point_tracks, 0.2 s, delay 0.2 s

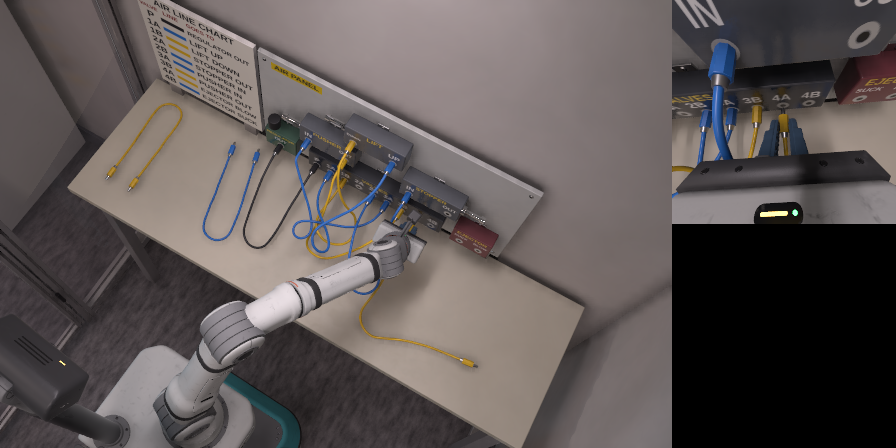R 175 13 1692, 31 -28 91, 86 48 -15, 13. Base. Camera 2536, 4 -39 -92
0: (396.0, 243.5, 1.583)
1: (401.7, 225.1, 1.694)
2: (413.9, 231.7, 1.689)
base: (0.000, 0.000, 0.000)

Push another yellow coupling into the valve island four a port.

0: (398.1, 239.4, 1.586)
1: (406.0, 222.5, 1.697)
2: (413.5, 226.6, 1.694)
